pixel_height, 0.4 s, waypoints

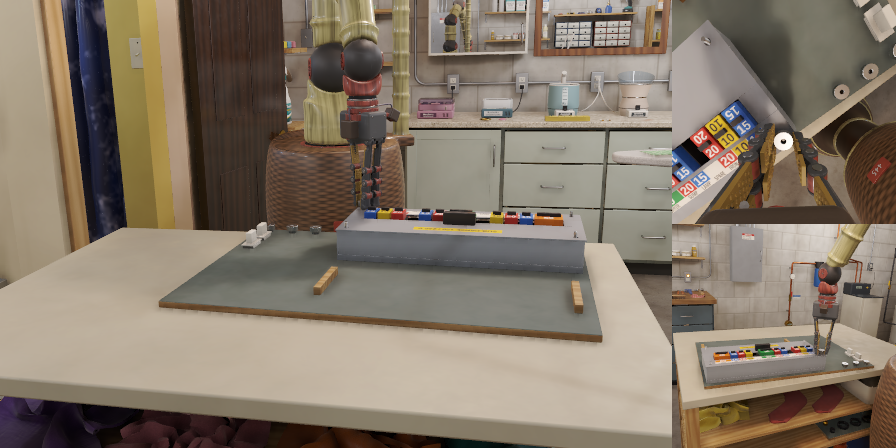R 50 313 1424, 0 100 0, -65 0 76, 22. Camera 410, -1 25 97, 100 3 0

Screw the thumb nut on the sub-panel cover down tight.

R364197098500615500494
